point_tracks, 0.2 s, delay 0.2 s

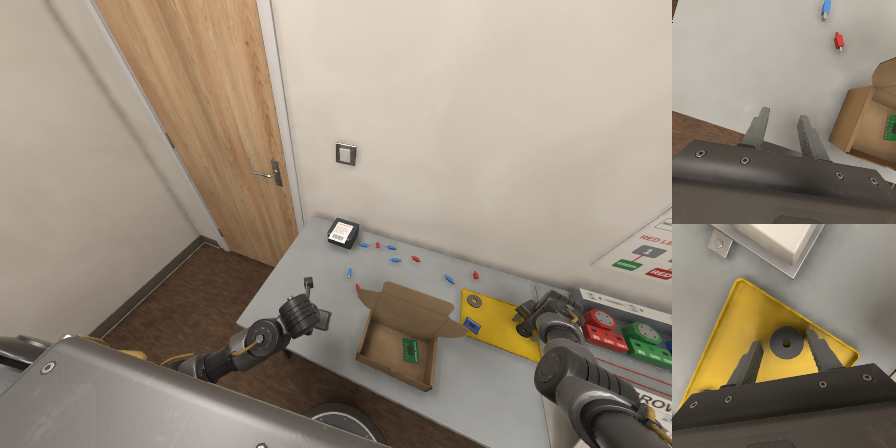R 666 367 787, 19 63 75, 37 66 -65, 61. L -63 287 693, 9 39 92, 97 18 -17, 40. Base. Camera 1642, 0 -70 -72
0: (541.8, 316.4, 0.697)
1: (514.3, 316.5, 0.814)
2: (535.6, 338.9, 0.761)
10: (306.7, 315.1, 0.583)
11: (323.9, 318.1, 0.688)
12: (305.5, 313.1, 0.699)
base: (0.000, 0.000, 0.000)

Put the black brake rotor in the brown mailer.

0: (541.6, 317.1, 0.698)
1: (517.1, 320.1, 0.806)
2: (532.1, 336.0, 0.769)
10: (306.4, 315.5, 0.582)
11: (323.7, 318.4, 0.687)
12: (305.2, 313.4, 0.698)
